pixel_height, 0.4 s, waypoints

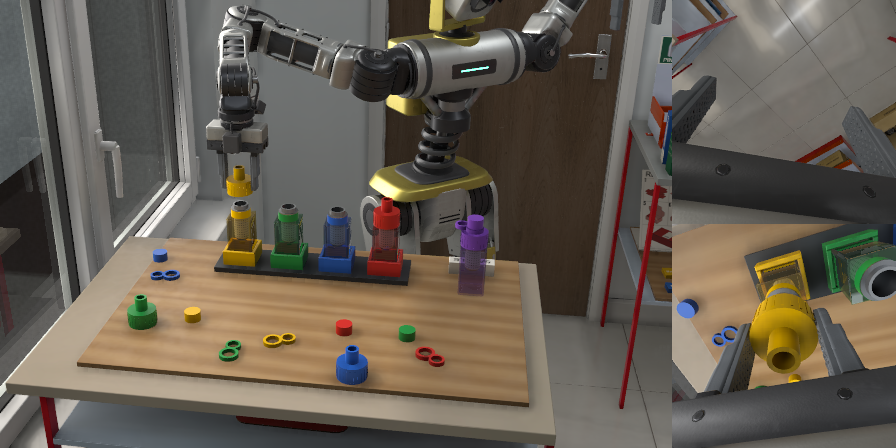R -190 656 1621, 0 100 1, 98 0 -19, 50. L 640 392 1885, 0 100 0, 88 0 48, 110. Base. Camera 847, 0 42 91, 100 0 0

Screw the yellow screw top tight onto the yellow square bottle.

R239192169500500501494 L635020455 B500500500
